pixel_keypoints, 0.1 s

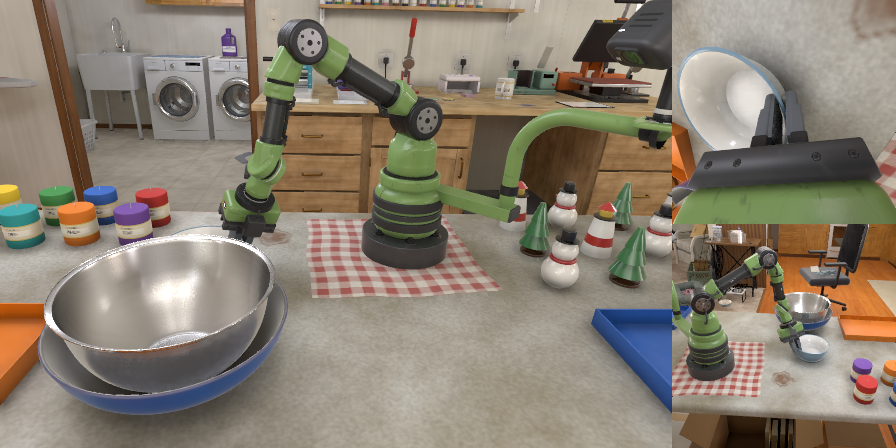R -185 33 843, -39 73 57, 86 7 51, 9. Camera 426, 2 -91 -40

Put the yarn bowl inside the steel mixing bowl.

R419425480396500484405501479
